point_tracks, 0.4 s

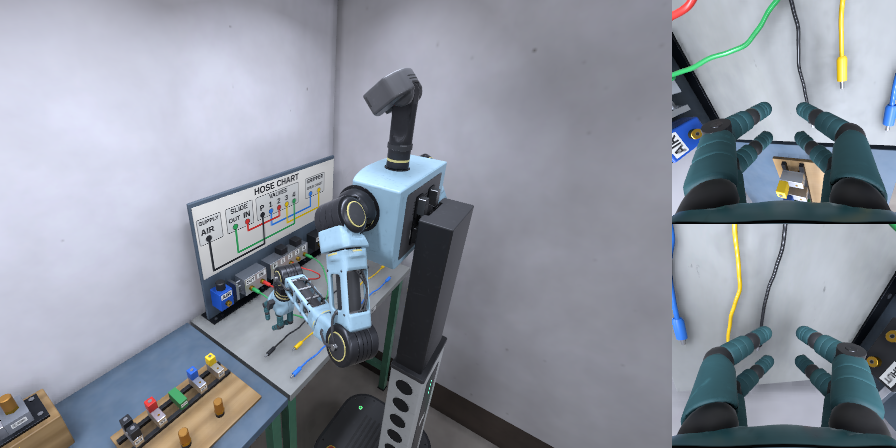R 106 135 1476, -24 76 61, -89 -43 18, 24, tips 19 -20 131, 19 20 131, -19 20 131, -19 -20 131. L -197 316 1093, -27 75 60, 60 62 -50, 25, tips 19 20 131, 19 -21 131, -19 -21 131, -19 20 131. Base. Camera 892, 4 -89 -45
0: (366.7, 233.4, 1.403)
1: (363.2, 255.5, 1.472)
2: (354.3, 251.1, 1.480)
3: (0.019, -0.020, 0.131)
4: (0.019, 0.020, 0.131)
5: (-0.019, 0.020, 0.131)
6: (-0.019, -0.020, 0.131)
10: (281.5, 296.1, 1.021)
11: (278.7, 323.8, 1.082)
12: (271.8, 313.5, 1.104)
13: (0.019, 0.020, 0.131)
14: (0.019, -0.021, 0.131)
15: (-0.019, -0.021, 0.131)
16: (-0.019, 0.020, 0.131)
base: (0.000, 0.000, 0.000)

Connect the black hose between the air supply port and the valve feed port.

0: (370.7, 237.6, 1.436)
1: (368.6, 261.4, 1.490)
2: (360.4, 256.6, 1.509)
4: (0.019, 0.020, 0.132)
5: (-0.019, 0.021, 0.132)
10: (279.8, 308.2, 1.020)
11: (281.6, 336.4, 1.079)
12: (271.7, 328.4, 1.097)
13: (0.019, 0.021, 0.131)
14: (0.019, -0.021, 0.132)
